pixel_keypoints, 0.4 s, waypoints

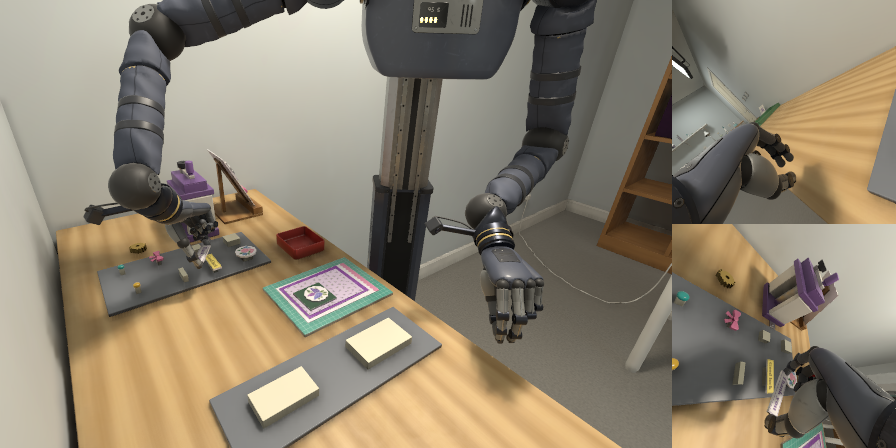R -280 57 761, 31 82 47, -9 -47 88, 42, tips 15 7 124, 15 85 125, 6 44 69, -10 41 61, -21 40 55. L 262 170 576, -1 100 -3, 3 3 100, 13, tips 15 -33 125, 24 -60 126, 6 -60 125, -10 -41 66, -21 -39 60. Base. Camera 477, 2 -89 -45

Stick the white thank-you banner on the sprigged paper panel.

R364458519381544506395528486t500504500i500495500m500500500r500500500l500500500 L663545500658653504669663496t500501500m500500500l500500500 B500500500
